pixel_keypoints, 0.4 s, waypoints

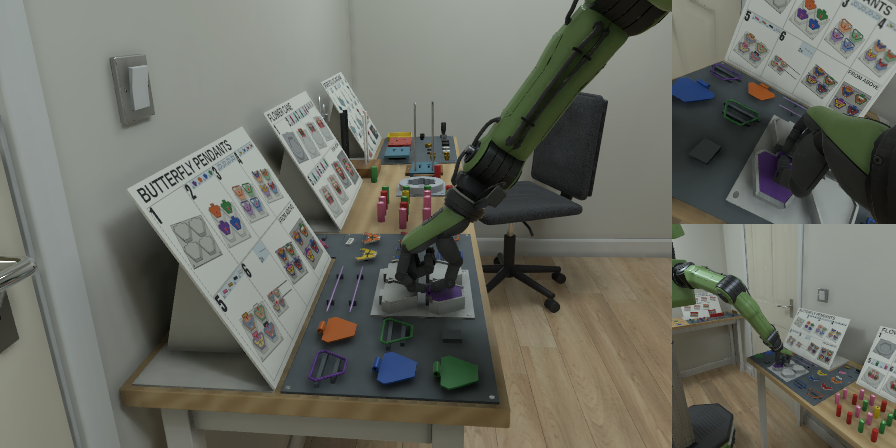R 144 110 893, 7 98 17, -98 4 19, 0, tips 18 35 106, 19 55 108, 6 44 63, -10 42 56. Base. Camera 421, -6 -94 -32

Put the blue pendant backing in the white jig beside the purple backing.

R587491500599603499582603501t500497500i499506500m500499508r500498506 B500500500
